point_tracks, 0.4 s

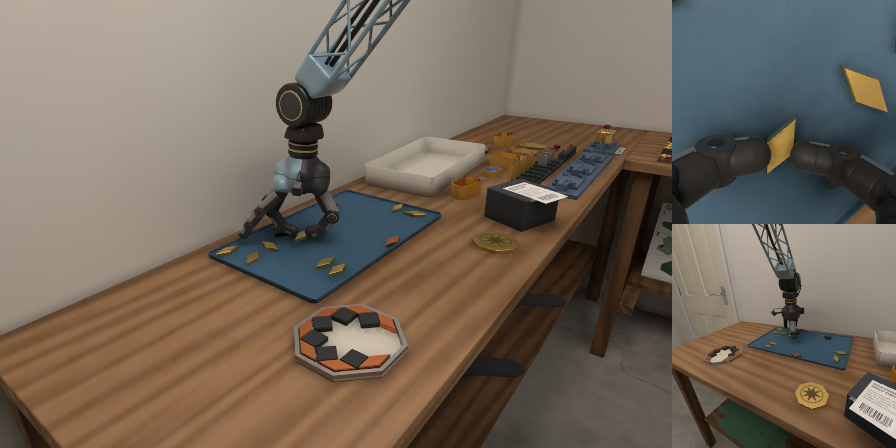R -76 21 1008, -6 91 42, -99 -9 6, 13, tips 0 -22 158, 30 115 164, 0 15 160, -30 117 164. Camera 445, -2 -91 -41
0: (301.2, 180.1, 0.958)
1: (307.3, 233.5, 1.007)
2: (292.1, 232.1, 1.009)
3: (0.000, -0.022, 0.158)
4: (0.030, 0.115, 0.164)
5: (0.000, 0.015, 0.160)
6: (-0.030, 0.117, 0.164)

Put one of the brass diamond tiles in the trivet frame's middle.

0: (303.5, 168.8, 0.900)
1: (306.4, 225.9, 0.948)
2: (296.8, 224.7, 0.951)
3: (0.000, -0.020, 0.157)
4: (0.030, 0.113, 0.166)
5: (0.000, 0.012, 0.159)
6: (-0.030, 0.113, 0.166)
